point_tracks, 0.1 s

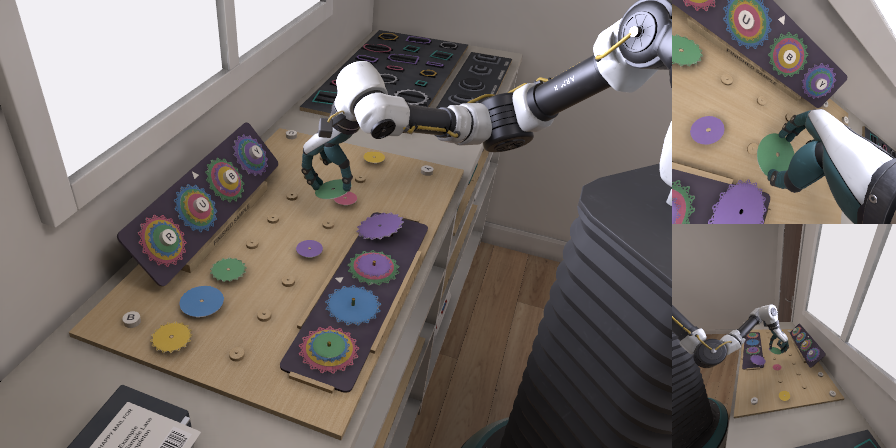R -10 -80 1183, 21 82 54, -84 -13 53, 53, tips 15 12 124, 23 80 125, 6 82 126, -10 43 56, -22 42 51. Base. Camera 756, 2 -79 -61
0: (316.1, 127.3, 1.118)
1: (345.9, 184.1, 1.163)
2: (314.9, 180.5, 1.202)
3: (0.015, 0.012, 0.124)
4: (0.023, 0.080, 0.125)
5: (0.006, 0.082, 0.126)
6: (-0.010, 0.043, 0.056)
7: (-0.022, 0.042, 0.051)
base: (0.000, 0.000, 0.000)

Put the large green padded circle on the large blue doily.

0: (324.1, 141.9, 1.072)
1: (353.8, 196.7, 1.128)
2: (324.9, 198.0, 1.148)
3: (0.015, 0.021, 0.123)
4: (0.023, 0.078, 0.126)
5: (0.006, 0.076, 0.125)
6: (-0.010, 0.042, 0.057)
7: (-0.021, 0.042, 0.052)
